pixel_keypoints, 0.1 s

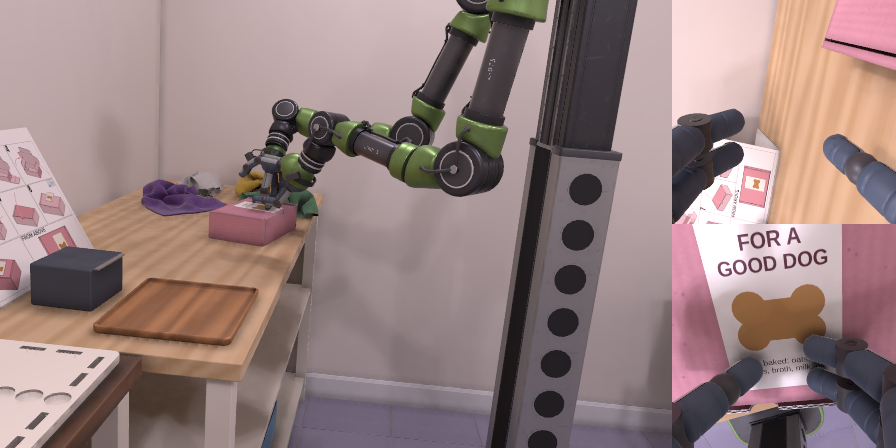R -171 -56 1657, -8 97 23, 29 -19 94, 26, tips 0 -22 145, 12 20 146, -12 22 147. L -194 -90 1452, -91 23 33, 33 91 27, 49, tips 0 34 145, 12 -33 147, -12 -33 147. Base. Camera 414, 8 -97 -22

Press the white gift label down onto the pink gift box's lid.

R440402500432471498439466502t500500500i500501500m500501500 L461421500422464501410418500t500500500i500500500m500500500 B500500500
